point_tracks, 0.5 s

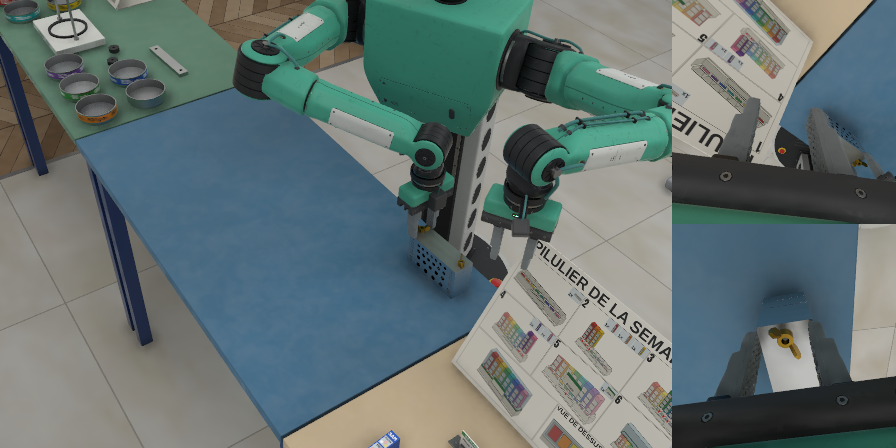R 180 5 1613, -1 74 67, 80 -40 45, 41. L 286 52 1265, -2 73 68, -90 -31 31, 41. Camera 1187, 1 -74 -68
0: (426.0, 180.7, 1.532)
1: (409.9, 231.3, 1.599)
2: (431.9, 219.6, 1.626)
10: (523.1, 199.6, 1.183)
11: (491.8, 248.8, 1.274)
12: (527.7, 260.8, 1.255)

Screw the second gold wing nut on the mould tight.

0: (426.3, 180.7, 1.532)
1: (417.9, 227.8, 1.607)
2: (424.6, 223.0, 1.618)
10: (523.0, 199.7, 1.183)
11: (491.8, 248.8, 1.274)
12: (527.7, 260.9, 1.255)
